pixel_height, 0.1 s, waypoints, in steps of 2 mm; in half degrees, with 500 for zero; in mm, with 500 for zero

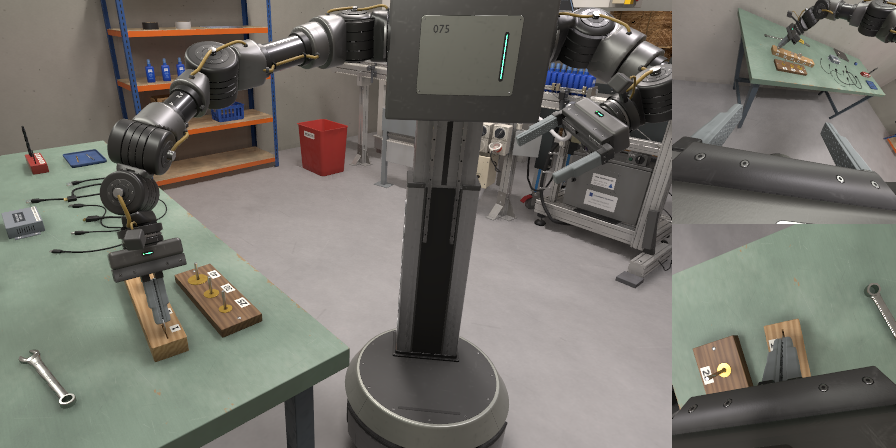R -290 466 633, 22 91 -36, -85 0 -53, 1. L 356 233 774, -87 50 -6, -21 -27 94, 110. Camera 1375, 0 42 91, 100 0 0

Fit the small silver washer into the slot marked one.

R161316454500500499499 L541155571
